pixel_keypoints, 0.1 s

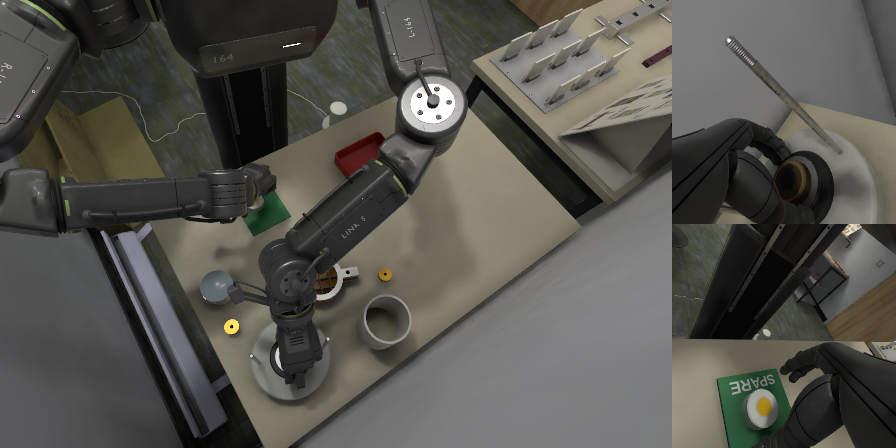R -168 -58 753, -10 42 90, 31 -85 43, 73, tips 12 -4 105, 20 82 106, 5 82 105, -8 34 56, -18 33 50. L -77 225 633, -10 42 90, -22 -90 39, 52, tips 13 -7 105, 20 -71 105, 5 -71 105, -8 -34 56, -18 -33 50. Base. Camera 722, 10 -42 -90

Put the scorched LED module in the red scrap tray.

R410406500406486498427427502t500500500i500500500m500500500l500500500 L454683500451667498458724503t500496500i500505500m500505500r500500500l500500500 B500500500
